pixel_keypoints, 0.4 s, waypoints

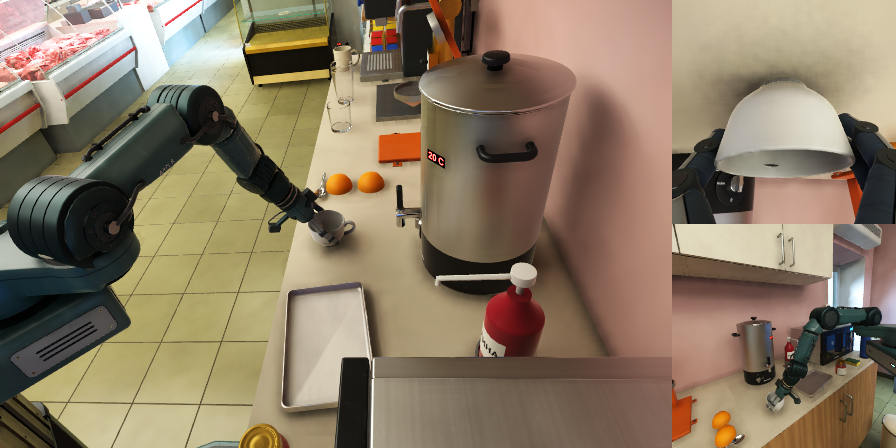R -20 9 1000, 62 49 61, -31 -56 76, 81, tips 0 -49 123, 10 45 123, -10 45 123. Camera 672, -13 -77 -63

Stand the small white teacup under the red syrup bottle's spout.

R456462496495516505486488488t500523500i500480500m500479500
